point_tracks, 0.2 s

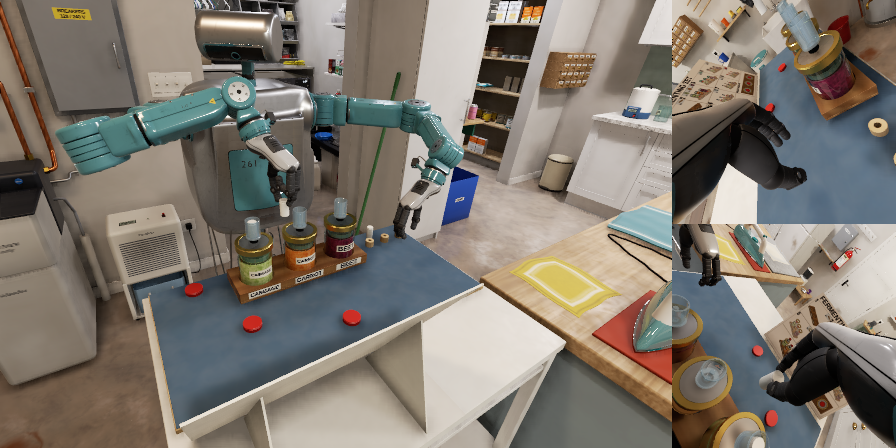R -113 -55 750, -4 87 49, 80 32 -51, 7, tips 15 30 125, 16 61 126, 6 44 71. L 192 13 928, -5 87 48, 69 -32 65, 46, tips 15 -16 125, 21 -77 125, 4 -77 125. Base. Camera 1480, 4 -87 -49
0: (281.2, 143.3, 0.691)
1: (278.6, 195.8, 0.757)
2: (287.7, 199.4, 0.743)
3: (0.015, 0.030, 0.125)
4: (0.016, 0.061, 0.126)
5: (0.006, 0.044, 0.071)
10: (413.2, 186.8, 0.870)
11: (412.8, 224.0, 0.949)
12: (399.1, 232.1, 0.906)
13: (0.015, -0.016, 0.125)
14: (0.021, -0.077, 0.125)
15: (0.004, -0.077, 0.125)
base: (0.000, 0.000, 0.000)

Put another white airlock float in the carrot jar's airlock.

0: (293.7, 139.0, 0.733)
1: (291.1, 189.7, 0.796)
2: (298.1, 191.8, 0.787)
3: (0.015, 0.033, 0.124)
4: (0.016, 0.058, 0.125)
10: (413.3, 186.8, 0.869)
11: (412.9, 224.0, 0.949)
12: (399.2, 232.1, 0.906)
